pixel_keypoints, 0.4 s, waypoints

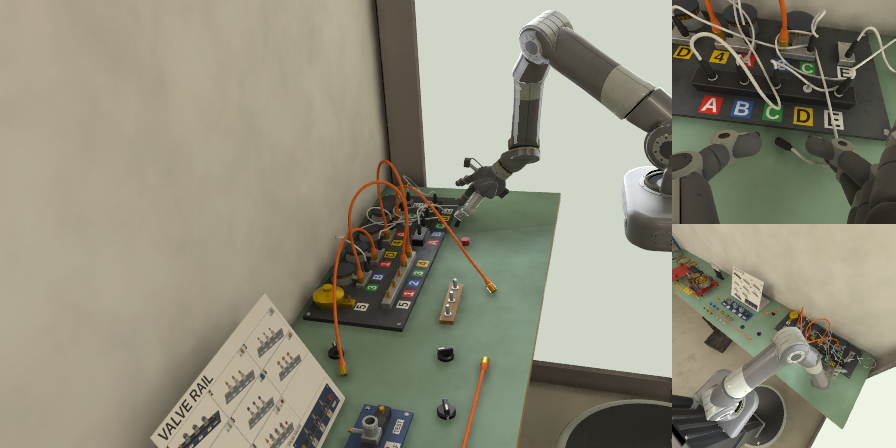R 381 -46 2080, -57 60 56, 28 -50 82, 46, tips 0 -36 158, 30 123 158, 0 33 160, -30 65 179. Base. Camera 1019, -12 -88 -46

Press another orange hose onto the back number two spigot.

R651440499623485498626468501t500500500i500503498m500499500r500505499 B500500500
